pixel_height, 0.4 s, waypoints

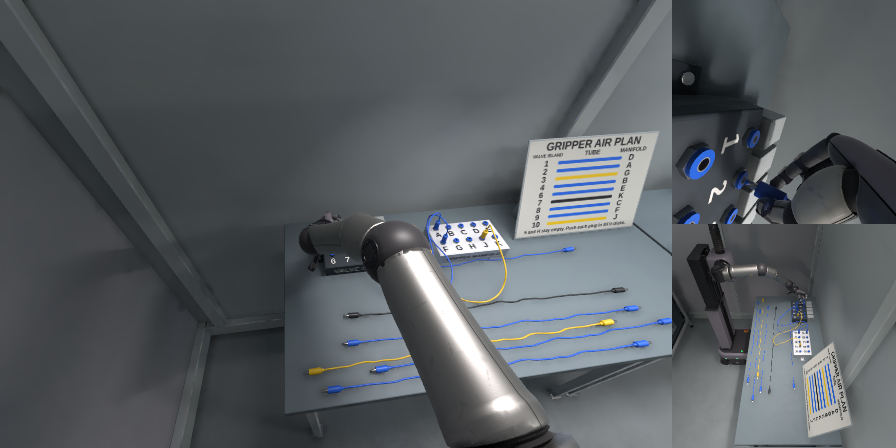R 19 597 558, 70 61 36, -47 2 88, 4, tips 14 26 104, 13 49 105, 6 37 55, -8 36 49. Base. Camera 677, 0 72 70, 100 0 0

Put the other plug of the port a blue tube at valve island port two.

R341229075500500500496t500506499i501495498m500500500r500500500 B500500500
